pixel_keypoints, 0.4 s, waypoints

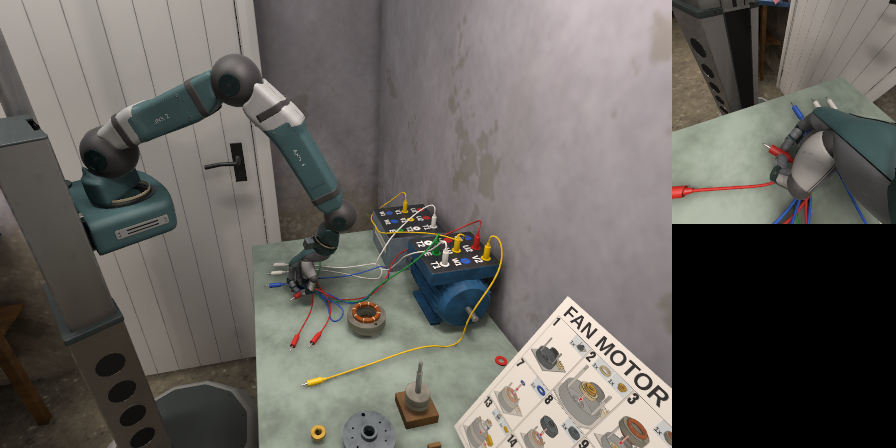R -87 180 986, -4 100 4, -68 -6 73, 1, tips 18 35 106, 19 57 108, 7 45 63. Base. Camera 657, -3 -87 -49

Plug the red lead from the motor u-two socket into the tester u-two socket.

R469515511476586503474586499t501505497i501495498m500500500 B500500500
